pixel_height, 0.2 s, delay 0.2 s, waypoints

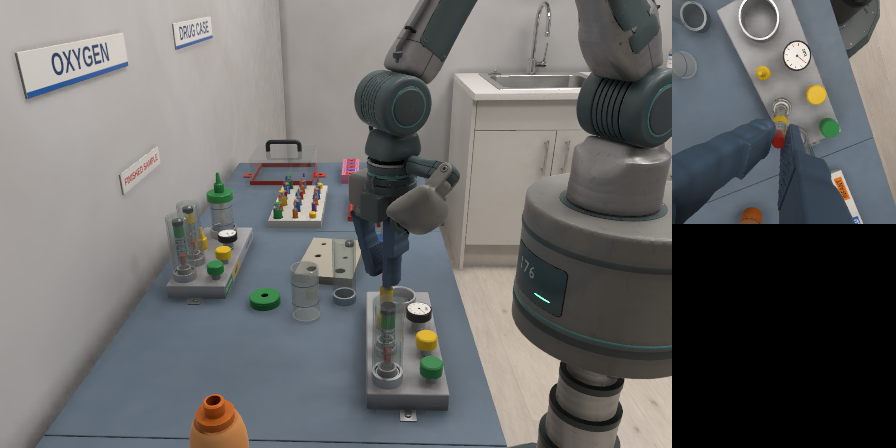R 69 382 696, 0 100 0, 72 0 -70, 11. Base. Camera 549, -1 40 92, 100 2 0

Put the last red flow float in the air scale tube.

R388280157500500500499 B501499500
